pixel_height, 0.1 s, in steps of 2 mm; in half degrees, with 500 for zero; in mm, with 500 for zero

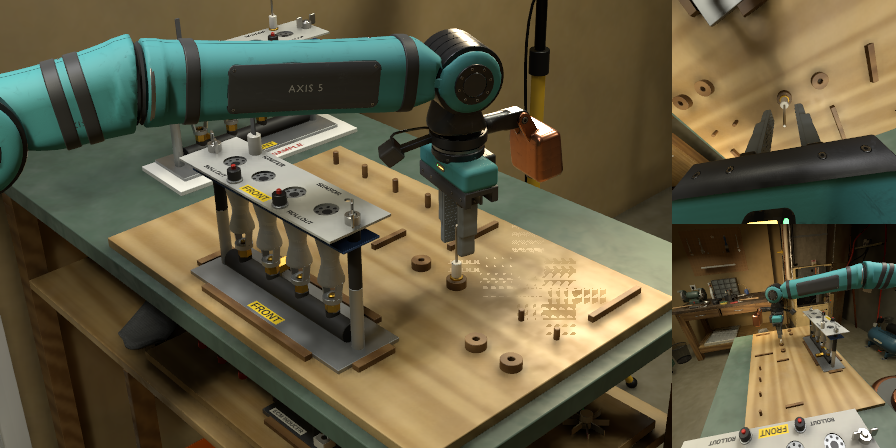R 122 672 1165, 0 100 0, -42 0 91, 30. Camera 1608, -2 48 87, 100 5 0

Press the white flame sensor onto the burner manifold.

R456259452
